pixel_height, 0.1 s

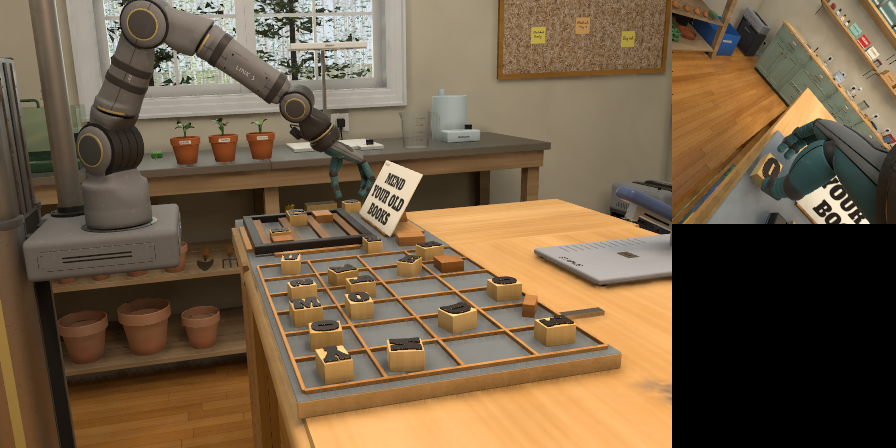R 21 238 1272, 0 100 0, 96 0 26, 38, tips 13 14 104, 18 64 105, 3 65 106. Base. Camera 297, -1 23 97, 100 4 0

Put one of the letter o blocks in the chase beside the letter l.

R349195052500500500504t500498500i500502500m501502500 B500500500
